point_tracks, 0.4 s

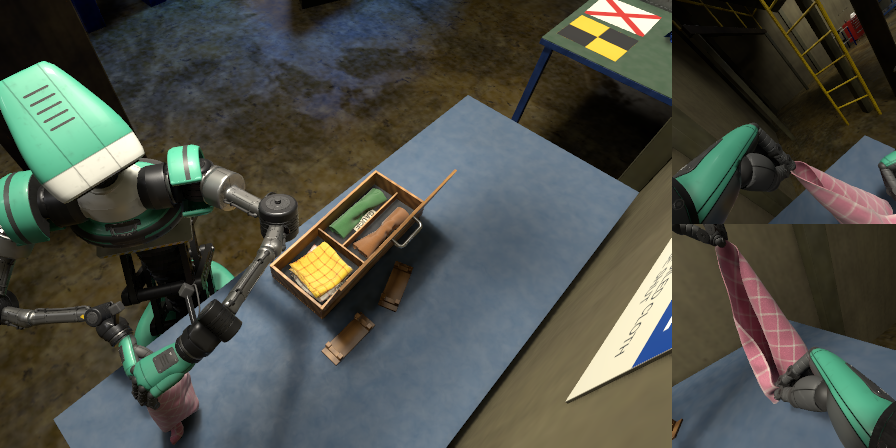R -425 369 1105, 86 33 39, -2 78 -62, 0, tips 16 44 125, 22 54 127, 4 46 125, -13 47 122, -28 49 110. L -367 324 852, -35 71 62, 75 -18 63, 0, tips 13 -47 123, 23 -47 125, 4 -46 125, -12 -47 122, -27 -49 109. Base. Camera 2069, 2 -57 -82
0: (119.2, 357.5, 1.058)
1: (169.7, 363.5, 1.111)
2: (167.7, 371.2, 1.098)
3: (0.016, 0.044, 0.125)
4: (0.022, 0.054, 0.127)
5: (0.004, 0.046, 0.125)
6: (-0.013, 0.047, 0.122)
7: (-0.028, 0.049, 0.110)
10: (154.3, 355.4, 0.778)
11: (154.1, 384.9, 0.858)
12: (143.7, 389.2, 0.846)
13: (0.013, -0.047, 0.123)
14: (0.023, -0.047, 0.125)
15: (0.004, -0.046, 0.125)
16: (-0.012, -0.047, 0.122)
17: (-0.027, -0.049, 0.109)
base: (0.000, 0.000, 0.000)

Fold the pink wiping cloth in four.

0: (104.9, 355.7, 1.018)
1: (155.5, 365.2, 1.081)
2: (153.0, 373.3, 1.068)
3: (0.018, 0.068, 0.116)
4: (0.020, 0.038, 0.120)
5: (0.005, 0.041, 0.122)
10: (158.4, 372.4, 0.764)
11: (157.6, 404.4, 0.839)
12: (147.6, 410.1, 0.825)
13: (0.017, -0.061, 0.116)
14: (0.020, -0.037, 0.120)
15: (0.004, -0.041, 0.123)
16: (-0.012, -0.048, 0.122)
